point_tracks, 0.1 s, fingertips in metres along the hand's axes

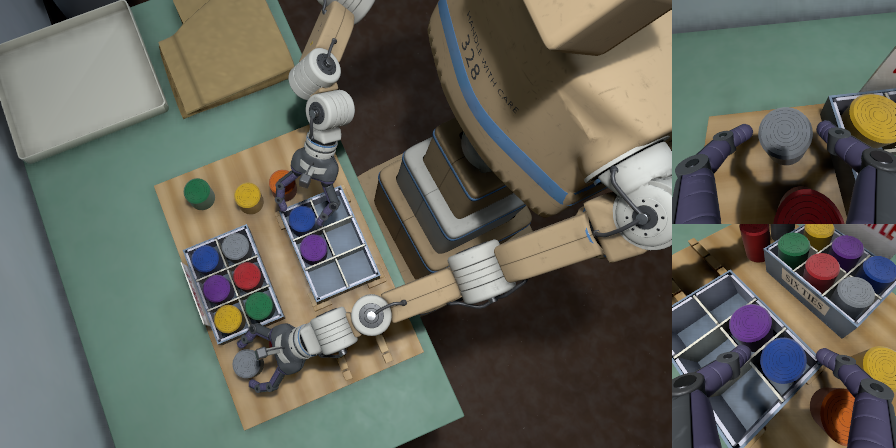R -68 -24 1242, -25 77 59, -93 -36 9, 64, tips 0 -41 146, 0 40 146. L -170 273 1204, -71 38 60, -31 -93 22, 63, tips 0 41 146, 0 -39 147. Base. Camera 1315, 0 -23 -97
0: (314.7, 162.2, 1.171)
1: (320.5, 218.8, 1.238)
2: (282.2, 203.8, 1.245)
3 thumb: (0.000, -0.041, 0.146)
4 index: (0.000, 0.040, 0.146)
10: (288.8, 346.7, 1.132)
11: (242.3, 341.9, 1.213)
12: (254.1, 383.1, 1.195)
13 thumb: (0.000, 0.041, 0.146)
14 index: (0.000, -0.039, 0.147)
base: (0.000, 0.000, 0.000)

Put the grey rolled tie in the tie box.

0: (314.5, 162.2, 1.170)
1: (320.5, 218.7, 1.237)
2: (281.9, 203.7, 1.244)
3 thumb: (0.000, -0.040, 0.146)
4 index: (0.000, 0.041, 0.146)
10: (288.1, 347.1, 1.141)
11: (242.6, 344.5, 1.221)
12: (253.0, 381.0, 1.205)
13 thumb: (0.000, 0.036, 0.146)
14 index: (0.000, -0.034, 0.147)
